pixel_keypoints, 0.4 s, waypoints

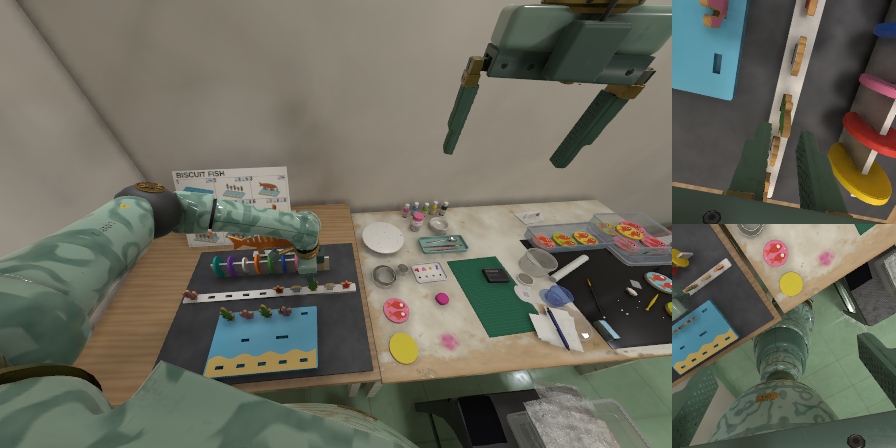R 199 -90 264, 0 70 71, 96 19 -18, 110. L -79 156 689, -1 70 71, -8 -71 70, 21. Base. Camera 720, 0 -70 -71

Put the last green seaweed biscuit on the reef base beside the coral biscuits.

R747175500 L472548541475574535476590537 B500500500
